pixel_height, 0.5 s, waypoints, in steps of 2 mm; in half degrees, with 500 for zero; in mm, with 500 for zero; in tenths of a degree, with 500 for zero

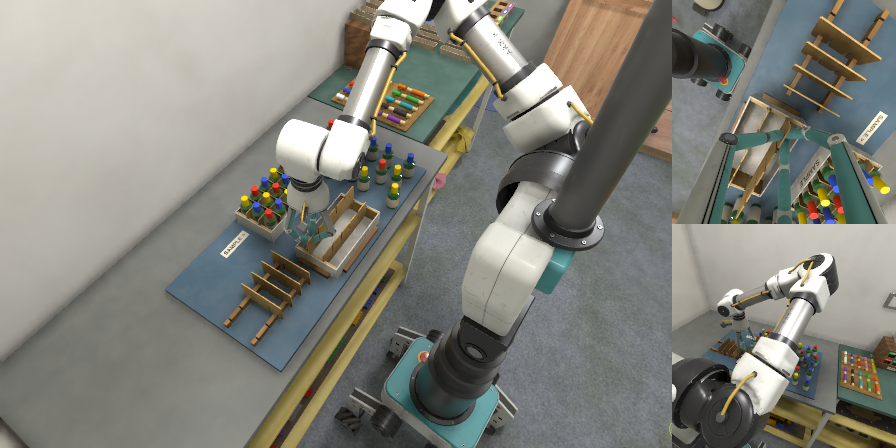R -56 749 523, 0 100 7, -83 -4 56, 1, tips 0 -6 199, 6 4 199, -5 4 200. Base. Camera 1666, 0 80 60, 100 0 0

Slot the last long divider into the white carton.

R312238456499500501502t500515494i493489495m508488495 B500499500
